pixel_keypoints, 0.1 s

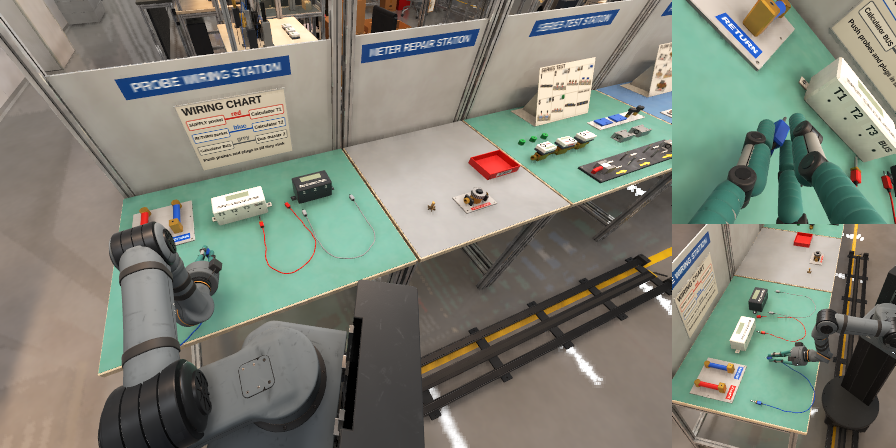R -448 99 956, -31 -39 87, -14 -89 -44, 18. Base. Camera 860, 0 -64 -76

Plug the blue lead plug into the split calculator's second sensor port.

R379552533382532527380522532 B500500500
